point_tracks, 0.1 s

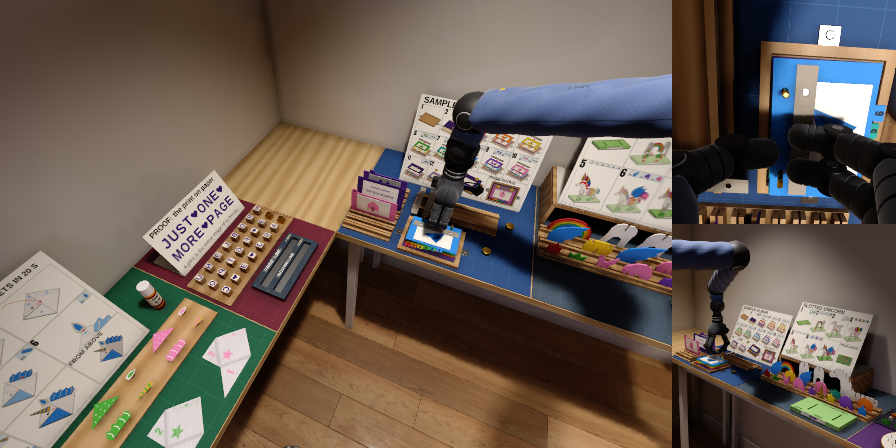R 316 -14 996, 1 66 75, -41 69 -60, 6, tips 0 -15 158, 15 12 159, -15 13 159. Base. Camera 1588, 0 -66 -75
0: (447.6, 189.4, 0.906)
1: (438.8, 215.5, 1.004)
2: (437.0, 221.2, 0.988)
3: (0.000, -0.015, 0.158)
4: (0.015, 0.012, 0.159)
5: (-0.015, 0.013, 0.159)
base: (0.000, 0.000, 0.000)

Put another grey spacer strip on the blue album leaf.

0: (447.4, 189.7, 0.908)
1: (438.6, 216.2, 1.004)
2: (437.1, 220.9, 0.991)
3: (0.000, -0.012, 0.158)
4: (0.015, 0.010, 0.160)
5: (-0.015, 0.010, 0.160)
